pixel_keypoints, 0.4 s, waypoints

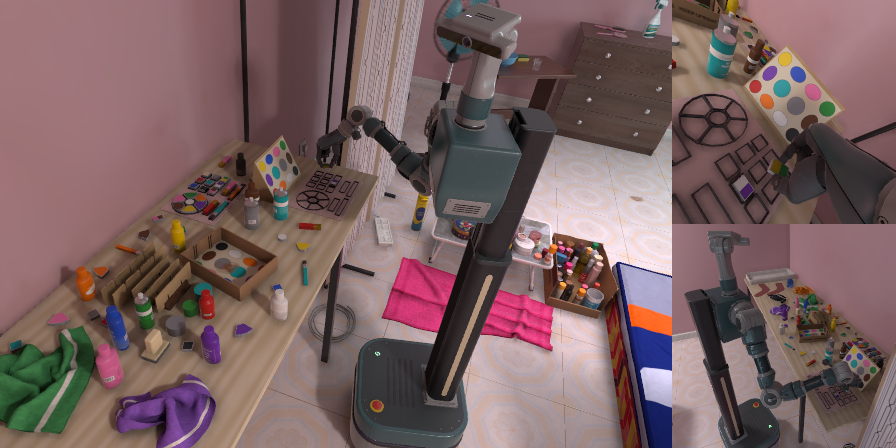R -36 -218 1768, -9 79 61, -100 -4 -9, 8, tips 15 31 124, 16 62 125, 6 45 65, -10 42 58, -22 41 53. Base. Camera 988, 9 -79 -61

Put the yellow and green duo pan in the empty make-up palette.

R502369514501413512497412515t500506498i500495499m500500500r500500500l501499501 B500500500
